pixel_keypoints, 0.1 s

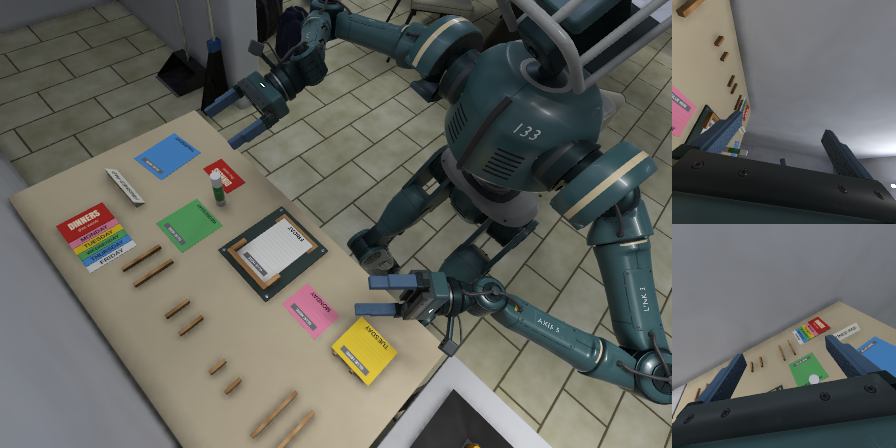R -219 -191 731, -79 60 -9, -55 -64 54, 110. L 55 123 635, -99 -3 -15, 14 -53 -83, 110. Base. Camera 797, 13 -53 -84

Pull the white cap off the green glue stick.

R438311528405397568383340553 L598607500
